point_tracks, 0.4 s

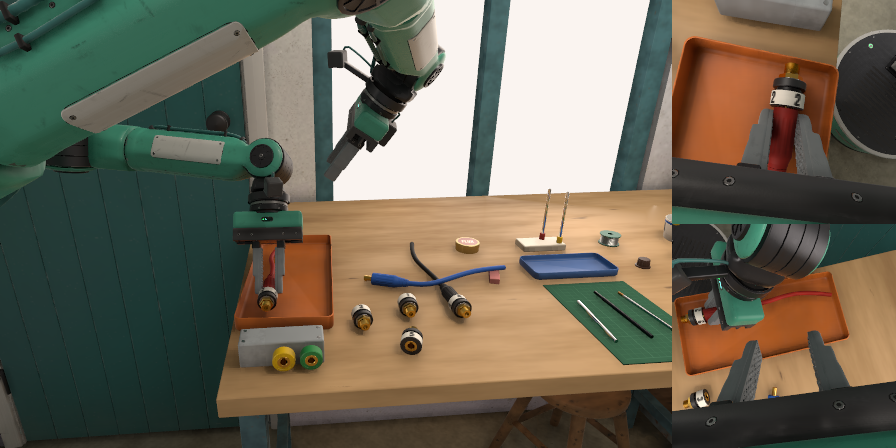R -3 -98 776, -55 68 49, 6 -55 83, 43. L -108 101 757, 3 98 -19, -100 2 -4, 21. Camera 1208, -1 -93 -36
0: (375.8, 106.1, 0.717)
1: (331.7, 172.9, 0.750)
2: (334.3, 155.9, 0.802)
10: (267.9, 213.1, 0.780)
11: (255.3, 285.9, 0.757)
12: (280.5, 285.3, 0.758)

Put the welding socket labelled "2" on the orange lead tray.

0: (375.7, 106.0, 0.717)
1: (331.7, 172.8, 0.749)
2: (334.3, 155.8, 0.802)
10: (269.1, 219.9, 0.793)
11: (263.1, 291.6, 0.770)
12: (275.3, 291.2, 0.771)
